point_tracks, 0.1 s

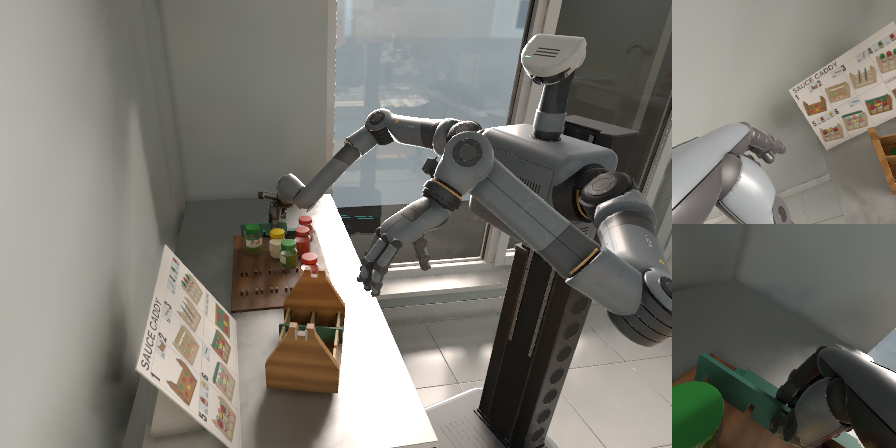R -225 4 1617, -21 89 41, -20 -45 87, 1, tips 17 38 123, 24 56 125, 6 54 125, -13 40 60. L 103 80 765, -2 89 45, 90 -17 39, 96, tips 17 13 122, 29 -106 123, 6 -107 125, -18 -107 121. Camera 811, 2 -89 -45
0: (277.7, 193.6, 1.567)
1: (272.7, 225.5, 1.607)
2: (272.3, 222.8, 1.626)
3: (0.017, 0.038, 0.123)
4: (0.024, 0.056, 0.125)
5: (0.006, 0.054, 0.125)
6: (-0.013, 0.040, 0.060)
10: (401.5, 206.1, 0.711)
11: (423.5, 263.2, 0.788)
12: (365.4, 277.9, 0.742)
13: (0.017, 0.013, 0.122)
14: (0.029, -0.106, 0.123)
15: (0.006, -0.107, 0.125)
16: (-0.018, -0.107, 0.121)

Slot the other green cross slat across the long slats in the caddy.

0: (277.1, 182.2, 1.545)
1: (272.2, 214.8, 1.585)
2: (271.6, 212.3, 1.603)
3: (0.019, 0.054, 0.118)
4: (0.023, 0.048, 0.122)
5: (0.006, 0.047, 0.121)
6: (-0.013, 0.040, 0.058)
10: (401.9, 206.2, 0.711)
11: (423.8, 263.3, 0.787)
12: (365.7, 278.0, 0.742)
